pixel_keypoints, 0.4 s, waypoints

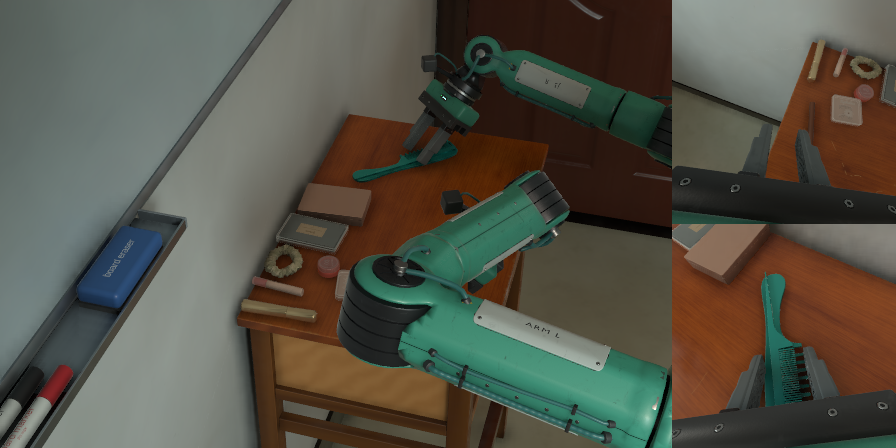R 148 -135 2040, -58 78 24, -45 -55 70, 42. L 124 88 1588, -66 54 51, 9 -62 78, 26. Camera 1191, -2 -78 -62

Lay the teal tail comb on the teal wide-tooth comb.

R620293493590387492571360494 L647523500
